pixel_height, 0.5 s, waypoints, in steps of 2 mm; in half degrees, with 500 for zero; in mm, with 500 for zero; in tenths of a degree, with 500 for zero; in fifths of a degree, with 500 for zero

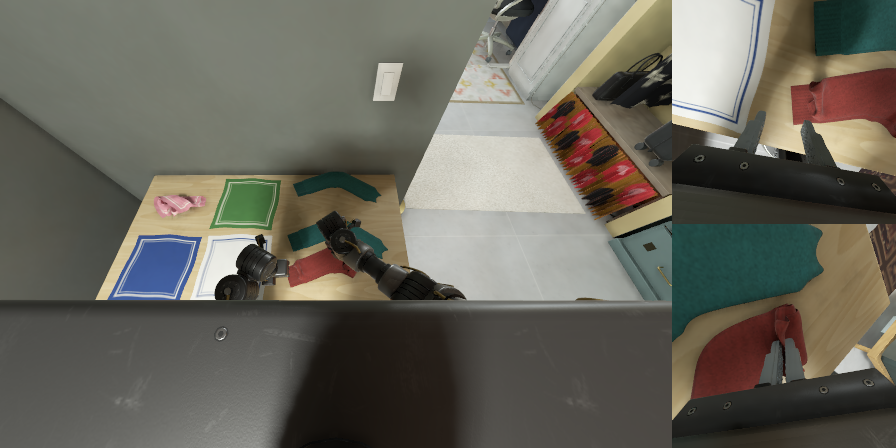R 55 794 272, 32 93 -20, 79 -38 -48, 6. L -196 738 204, -1 99 14, 100 0 7, 50. Base. Head 0 62. Camera 1611, 0 88 47, 100 0 0

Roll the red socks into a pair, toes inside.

R350259409500500501501 L276273437500500500500 B500500500
